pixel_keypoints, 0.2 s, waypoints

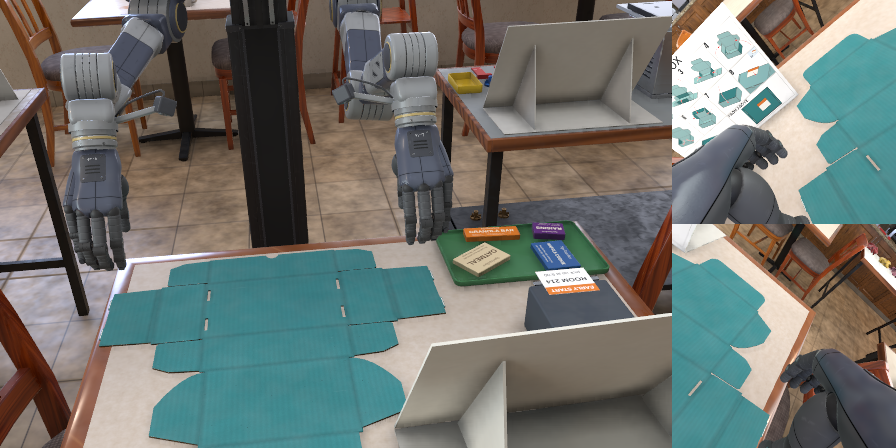R -312 27 991, 2 79 61, 11 61 -79, 70, tips 15 4 124, 21 89 126, 4 90 125, -12 90 122, -27 91 108. L 109 -9 1024, 2 79 61, -11 -61 79, 70, tips 15 -4 124, 21 -89 125, 4 -89 125, -12 -90 122, -27 -91 108. Base. Camera 1428, -4 -87 -50

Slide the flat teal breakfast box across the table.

R270444512292517509285573513t500500500i500500500m500500500r500500500l500501500 L574409511566482510576537511t500500500i500500500m500499500r500500500l500499500 B500500500
